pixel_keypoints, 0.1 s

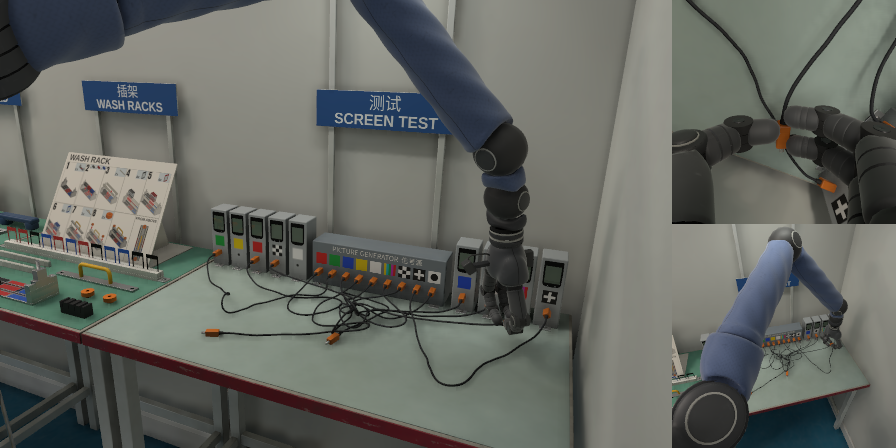R 334 197 1010, 12 92 37, -9 -36 93, 4, tips 0 -15 158, 15 9 160, -15 13 160. Base. Camera 543, 2 -95 -30

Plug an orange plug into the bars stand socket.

R674556511674640516669633509t500519487i500485491m500485491 B500500500
